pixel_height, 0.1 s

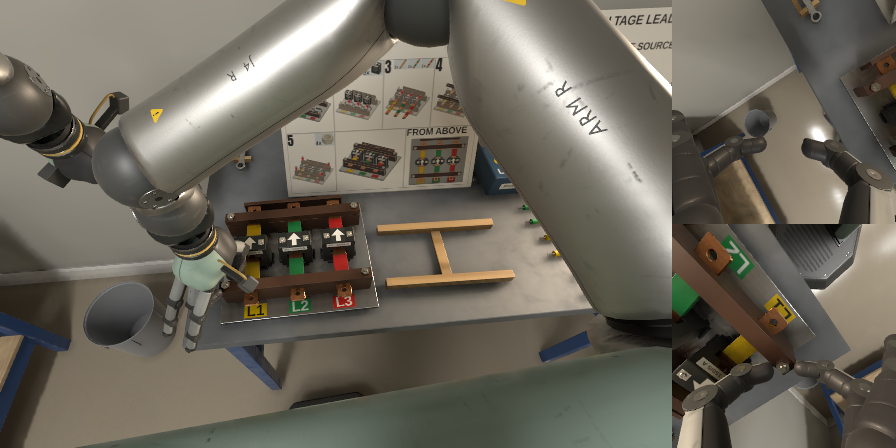R -186 526 226, -1 100 0, -49 -1 -87, 20, tips 0 -20 129, 23 102 129, 0 18 131, -23 103 129. L -348 419 365, -8 94 33, 85 24 -47, 35, tips 0 27 129, 23 -103 129, 0 -25 130, -23 -101 131. Base. Head -9 56. Camera 591, 0 83 56, 100 0 0

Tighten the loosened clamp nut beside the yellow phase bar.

R225286065500500500491t500505500i500500500m500494499r500500500 L125181172500500500501t500500500i500501501m500499500r500498498 B500500500 E501500
